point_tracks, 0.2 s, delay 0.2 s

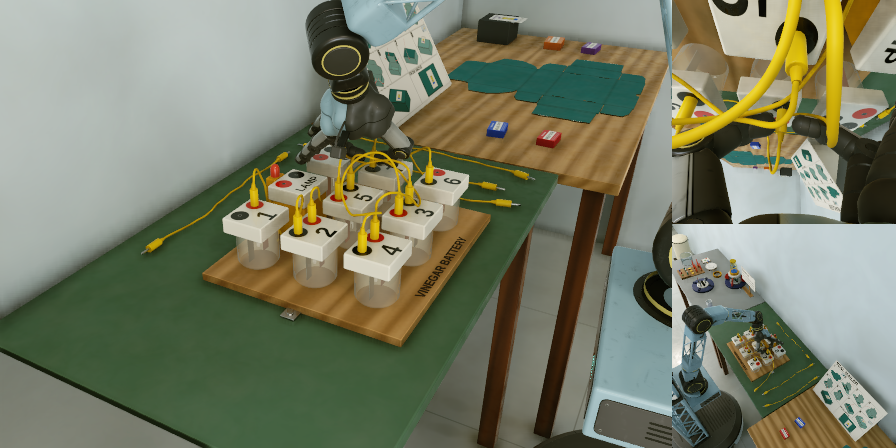R 61 -113 1160, 21 51 83, -91 -21 36, 16, tips 0 -20 158, 30 120 161, 0 19 160, -30 120 161. Base. Camera 598, 0 -87 -50
0: (357.0, 112.9, 1.060)
1: (379.5, 159.7, 1.153)
2: (360.4, 156.1, 1.166)
3: (0.000, -0.020, 0.158)
4: (0.030, 0.120, 0.161)
5: (0.000, 0.019, 0.160)
6: (-0.030, 0.120, 0.161)
base: (0.000, 0.000, 0.000)

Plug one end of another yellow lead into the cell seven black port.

0: (365.7, 88.5, 1.073)
1: (381.1, 149.5, 1.149)
2: (361.7, 146.2, 1.162)
3: (0.000, -0.021, 0.158)
4: (0.030, 0.125, 0.157)
6: (-0.030, 0.124, 0.157)
